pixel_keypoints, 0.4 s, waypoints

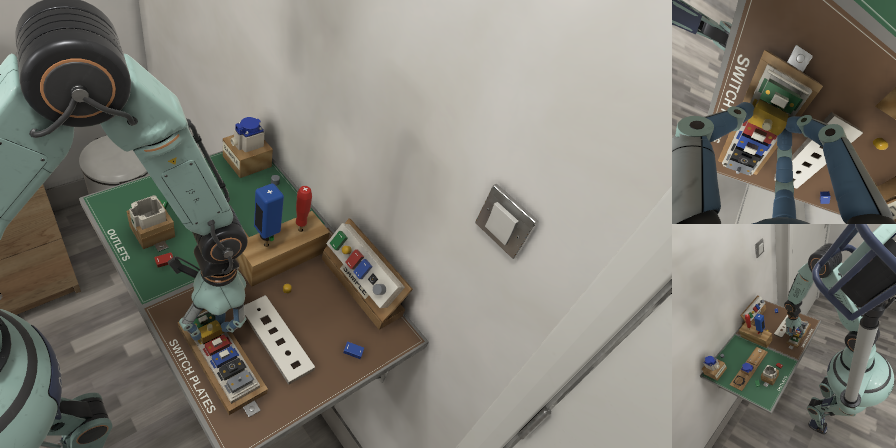R -217 185 1042, -14 68 72, 81 -34 48, 28, tips 0 -46 147, 9 5 146, -8 6 147. Base. Camera 1776, 14 -66 -74

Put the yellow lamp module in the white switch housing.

R383592504376655508392643502t500511498i495493496m505494496 B501500500
